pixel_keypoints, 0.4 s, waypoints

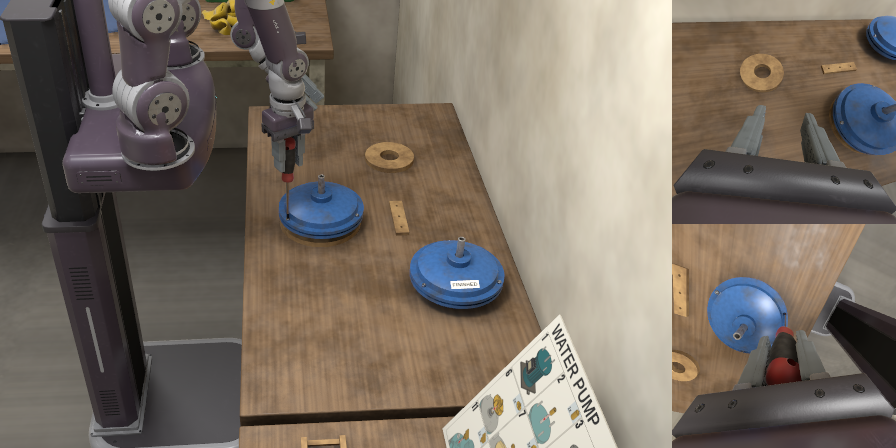R -98 -129 1609, -2 79 61, -82 33 -47, 33. L -54 -291 1867, 68 67 29, -26 59 -76, 48. Base. Camera 1080, 2 -79 -61

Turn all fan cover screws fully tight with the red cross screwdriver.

R450330500461404496440409505 L442262500 B500500500
